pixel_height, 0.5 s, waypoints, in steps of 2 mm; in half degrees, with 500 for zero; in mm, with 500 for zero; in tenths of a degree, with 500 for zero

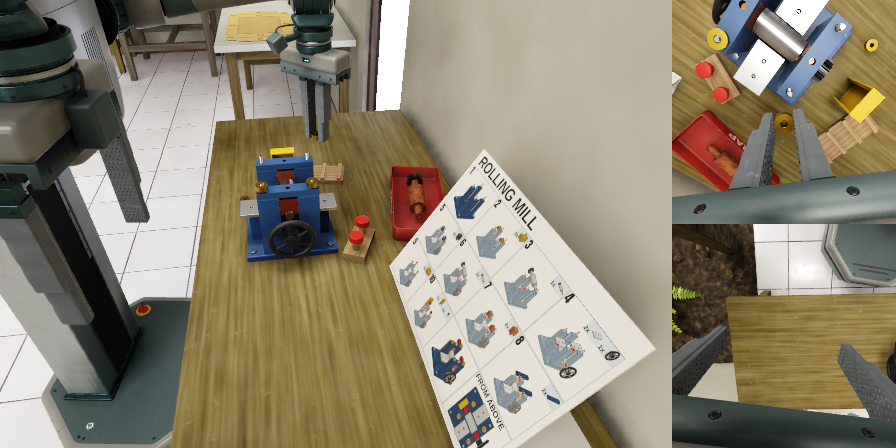R -219 285 315, 0 100 0, 2 0 100, 128. L -38 407 816, 1 100 0, -81 0 59, 21. Base. Camera 1424, 0 62 79, 100 0 0

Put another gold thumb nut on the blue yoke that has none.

R108254569500500500500 L305143499500474501490 B500500500
